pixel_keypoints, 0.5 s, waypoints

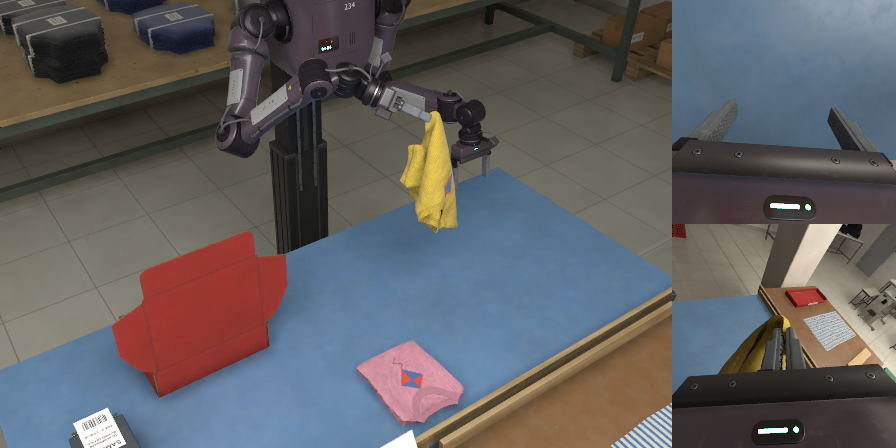R 212 -253 1727, 91 40 9, 2 16 -99, 4. L 402 -136 2188, 9 86 50, -83 34 -44, 110. Base. Camera 1350, -1 -80 -60

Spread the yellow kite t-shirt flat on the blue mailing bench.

R542307500587337501589337497 L632376500616441500648421500 B500500500
